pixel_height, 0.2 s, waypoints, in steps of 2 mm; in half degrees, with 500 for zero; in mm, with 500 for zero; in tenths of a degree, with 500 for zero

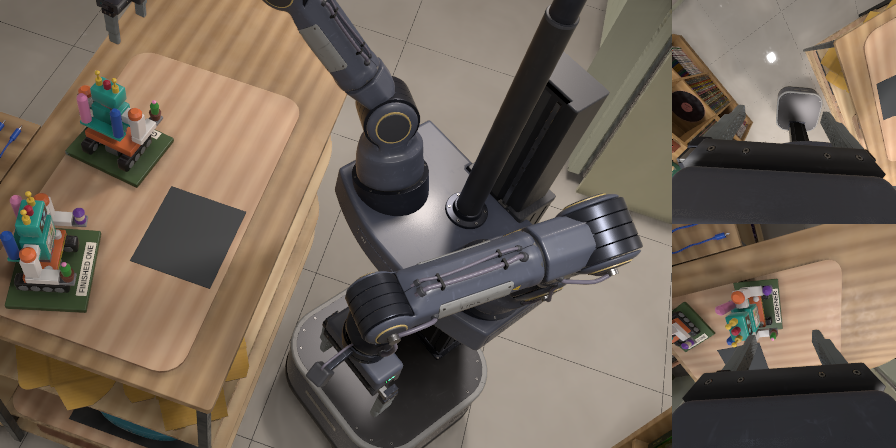R -266 1090 1142, 0 100 -1, 42 1 91, 80. L 163 1047 420, 0 100 0, -61 0 79, 110. Base. Camera 2237, 11 83 54, 99 -13 0

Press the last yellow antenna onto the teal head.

R134020570500500500500 L351375595500500500500 B500500500
